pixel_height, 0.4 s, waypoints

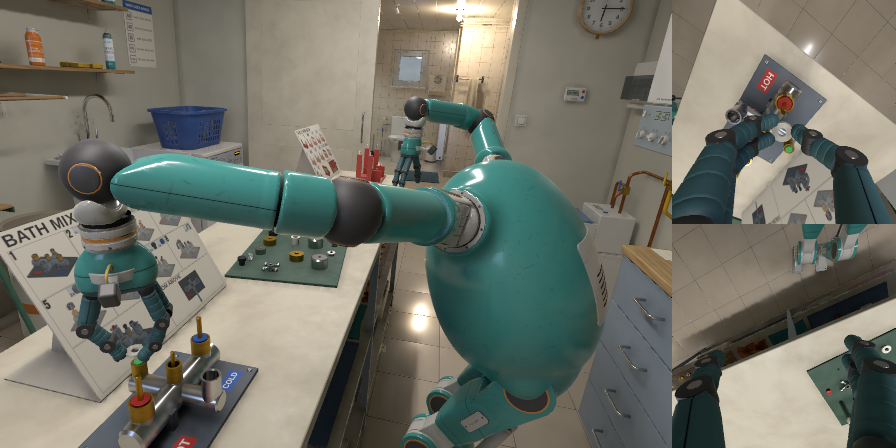R 250 300 1318, 0 100 1, -58 1 -82, 126, tips 0 -75 146, 12 74 147, -12 74 147. L -251 340 459, 4 100 3, -95 5 -31, 14, tips 0 16 145, 12 -14 147, -12 -17 146. Base. Camera 501, 1 33 95, 100 -5 0

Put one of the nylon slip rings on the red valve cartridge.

R407182201 L132357149498500501486t500493497i500504499m500506498 B500500500
